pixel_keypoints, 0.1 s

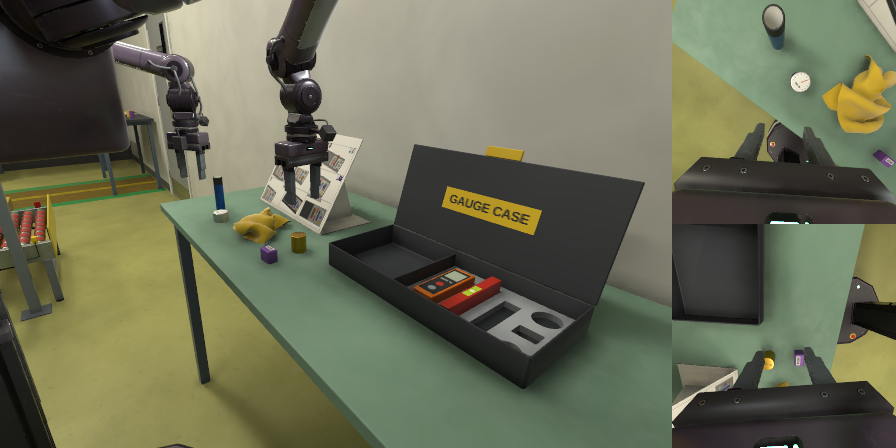R -72 -62 801, -1 93 36, -70 25 -66, 56. L -420 -146 1067, 0 94 35, 94 12 -31, 54. Base. Camera 1229, 1 -93 -36

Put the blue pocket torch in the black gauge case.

R465375500479452500453462500 L360350546376412544356409544 B500500500
